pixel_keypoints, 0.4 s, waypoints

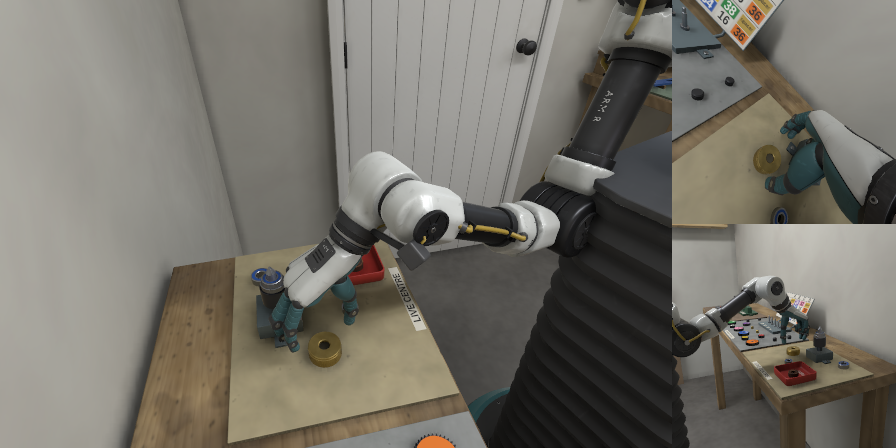R -21 148 540, 5 81 58, -92 27 -30, 72, tips 15 3 125, 24 90 126, 6 91 125, -10 40 65, -22 40 59. Base. Camera 492, -5 -81 -58

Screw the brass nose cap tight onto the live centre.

R478566507513643505457676508t500502500i500498500m500498500r500500501l501499501 B500500500
